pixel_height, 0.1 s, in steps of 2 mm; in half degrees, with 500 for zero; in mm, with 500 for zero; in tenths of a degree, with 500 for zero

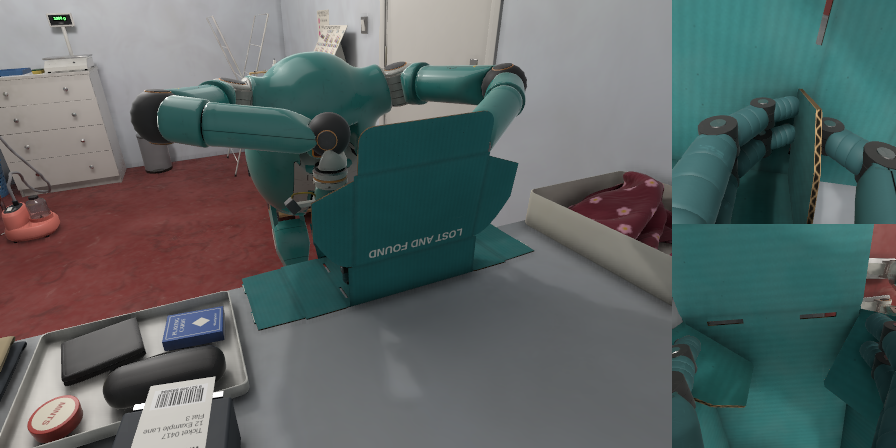R -23 406 664, -2 100 1, -35 -2 94, 125, tips 0 -74 146, 12 69 147, -12 68 147. L 211 441 712, -3 99 14, 86 -5 50, 0, tips 0 18 143, 12 4 144, -12 3 142. Base. Camera 1238, -2 46 89, 100 4 0

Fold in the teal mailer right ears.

R348251416500499500472t500521504i500487503m500487503 L447260389500500502500t500485495i500508496m500507497 B500500500
